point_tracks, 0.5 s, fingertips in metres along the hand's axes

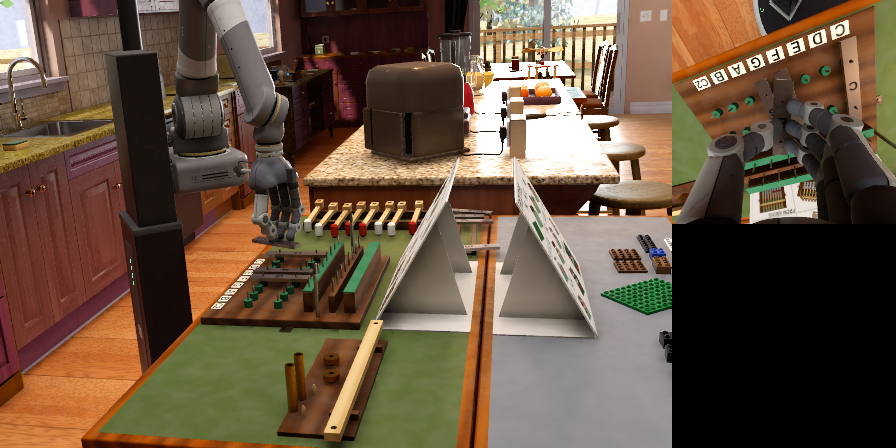R -136 17 1740, 6 96 28, 56 -27 79, 3, tips 0 -14 176, 30 12 178, 0 12 178, -30 12 179. Base. Camera 627, -6 -96 -27
0: (270.9, 179.2, 1.706)
1: (272.2, 231.9, 1.731)
2: (278.4, 229.2, 1.749)
3 thumb: (0.000, -0.014, 0.176)
4 index: (0.030, 0.012, 0.178)
5 middle: (0.000, 0.012, 0.178)
6 ring: (-0.030, 0.012, 0.179)
base: (0.000, 0.000, 0.000)

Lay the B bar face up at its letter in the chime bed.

0: (262.1, 201.9, 1.629)
1: (265.1, 256.8, 1.653)
2: (268.3, 253.7, 1.672)
3 thumb: (0.000, 0.001, 0.169)
4 index: (0.030, 0.004, 0.175)
5 middle: (0.000, 0.005, 0.175)
6 ring: (-0.030, 0.004, 0.176)
